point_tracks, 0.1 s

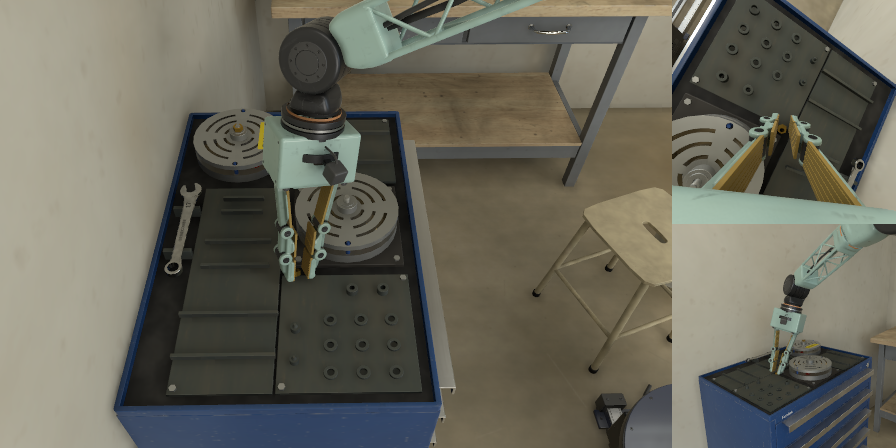R -60 63 916, -11 84 53, -92 11 -37, 22. Camera 763, 0 -67 -74
0: (304.4, 198.0, 0.853)
1: (310.2, 260.1, 0.924)
2: (285.8, 263.7, 0.909)

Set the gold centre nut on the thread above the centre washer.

0: (305.0, 203.3, 0.860)
1: (309.9, 264.3, 0.932)
2: (285.7, 267.7, 0.916)
